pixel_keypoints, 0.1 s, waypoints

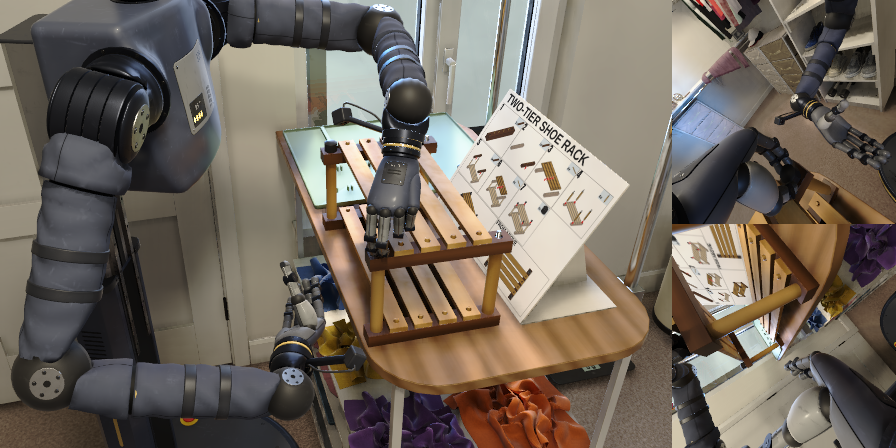R -60 86 1109, -21 -91 37, 32 29 90, 96, tips 15 -12 123, 21 106 124, 4 106 125, -13 107 122, -28 104 102. L 71 30 1062, 0 84 55, 25 -53 81, 18, tips 16 -31 124, 23 -65 125, 6 -62 125, -10 -41 57, -22 -42 51. Base. Camera 806, -1 -84 -55

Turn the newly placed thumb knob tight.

R477683501t500500500i500500500m500500500r500500500l500500500 L546429501546523495542534506t502469486i498518494m500515493r500499499l501500500 B500500500
